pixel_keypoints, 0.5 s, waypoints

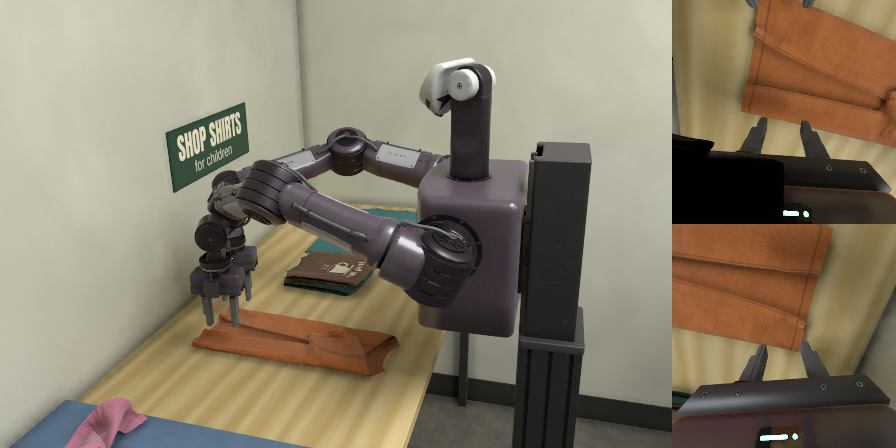R -243 173 1574, 4 94 34, -100 1 9, 48. L -252 213 1431, 5 94 35, 99 2 -17, 47. Base. Camera 1539, -4 -94 -35

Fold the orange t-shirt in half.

R395542504410612500389607509 L365571517382646513360641520 B500500500
